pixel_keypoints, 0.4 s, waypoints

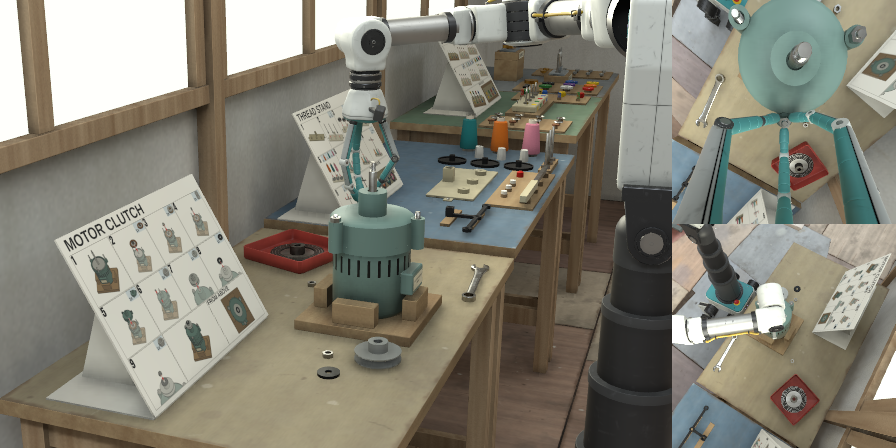R 54 -57 1814, 0 96 30, -97 -7 22, 17, tips 0 -14 200, 13 8 200, -13 8 200. Base. Camera 696, 1 -96 -29

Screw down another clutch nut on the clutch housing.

R528362500530456498524452502t500507498i489495496m509494497 B500500500
